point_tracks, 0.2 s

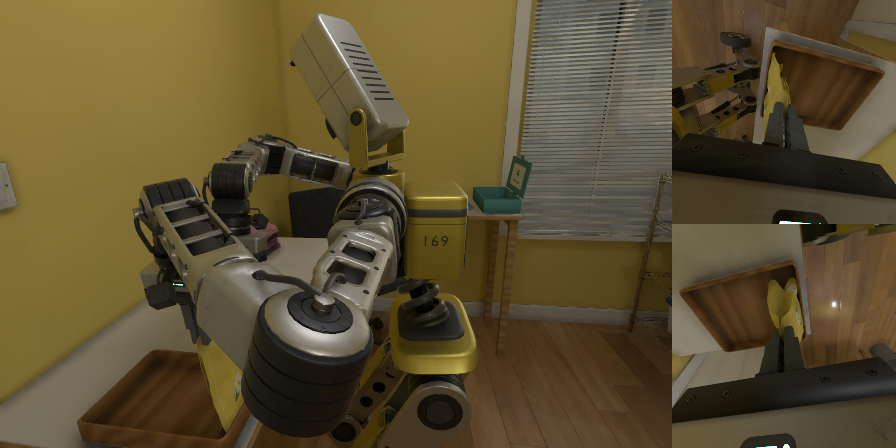R -181 136 655, -3 99 14, 98 5 -17, 4. L -199 164 560, 3 90 44, -98 -5 17, 4. Base. Camera 1302, -4 -96 -29
0: (230.5, 233.0, 0.638)
1: (225.0, 300.3, 0.657)
2: (237.8, 301.5, 0.653)
10: (185.0, 264.8, 0.508)
11: (193.9, 332.5, 0.562)
12: (208.8, 334.1, 0.558)
base: (0.000, 0.000, 0.000)

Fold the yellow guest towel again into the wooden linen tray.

0: (222.2, 234.9, 0.642)
1: (217.0, 301.6, 0.661)
2: (228.2, 302.8, 0.658)
10: (174.8, 267.1, 0.512)
11: (183.7, 333.8, 0.567)
12: (199.1, 335.5, 0.563)
